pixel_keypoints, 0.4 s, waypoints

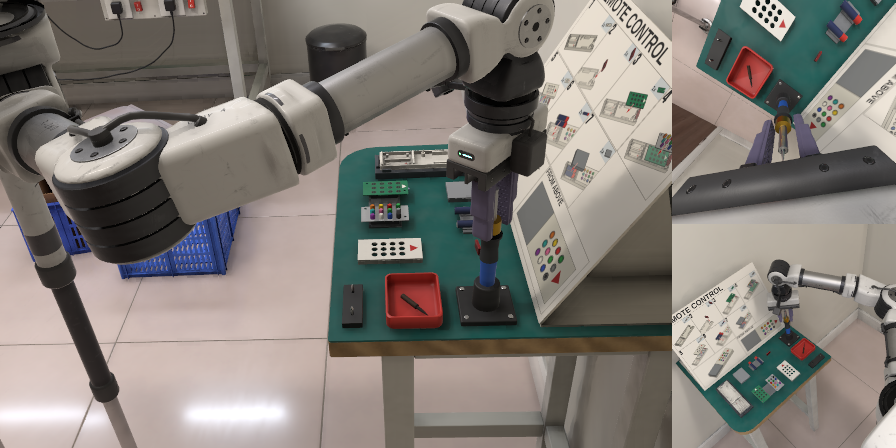R 169 -5 753, 7 81 58, 68 -46 56, 28. Base. Camera 570, -7 -81 -58

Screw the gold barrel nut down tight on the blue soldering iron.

R661345500649500510659486490 B501500500
